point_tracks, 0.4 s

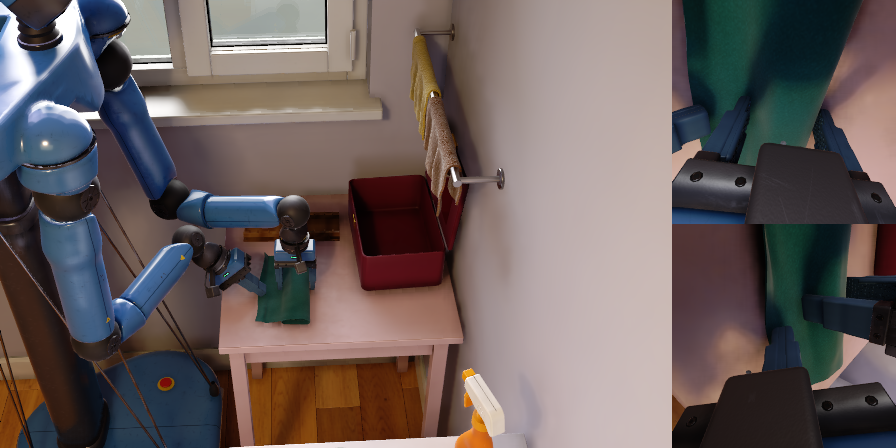R -182 156 2030, 68 52 52, 73 -54 -42, 0. L -96 142 2045, 0 76 65, 100 -1 1, 67. Base. Camera 1468, 0 -75 -66
0: (221.7, 263.2, 1.967)
1: (256.3, 290.0, 2.034)
2: (262.1, 285.8, 2.025)
10: (293.8, 245.0, 1.967)
11: (313.3, 281.6, 2.046)
12: (277.2, 281.9, 2.045)
base: (0.000, 0.000, 0.000)

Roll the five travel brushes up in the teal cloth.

0: (222.3, 265.8, 1.970)
1: (256.0, 293.1, 2.037)
2: (261.9, 289.0, 2.029)
10: (294.6, 245.1, 1.967)
11: (312.8, 281.8, 2.046)
12: (279.2, 282.0, 2.045)
